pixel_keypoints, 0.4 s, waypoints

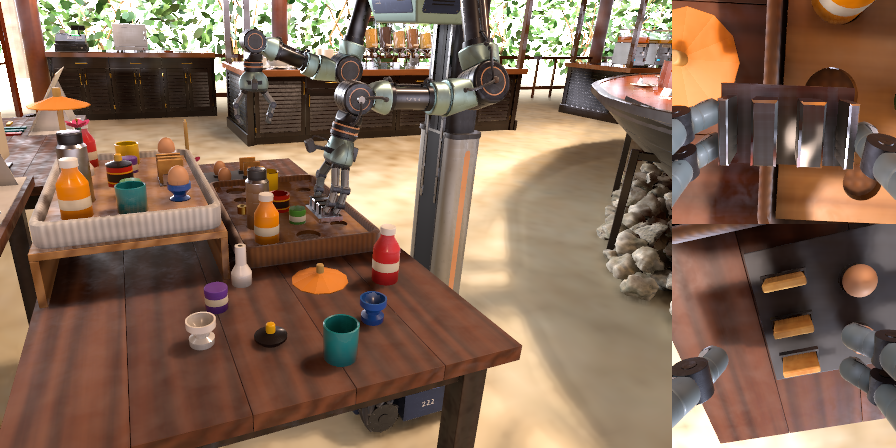R -259 -333 1590, -3 93 37, -97 6 -23, 69, tips 0 -44 145, 12 43 146, -12 43 146. L -24 -50 1116, -27 93 26, -37 -35 86, 77, tips 0 49 146, 12 -44 147, -12 -44 147. Base. Camera 1259, 3 -93 -37

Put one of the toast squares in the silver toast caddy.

R417285500434343501403343499t500500500i500501500m500500500 L503388500482457494495474506t500491500i500507500m500508500 B461417500
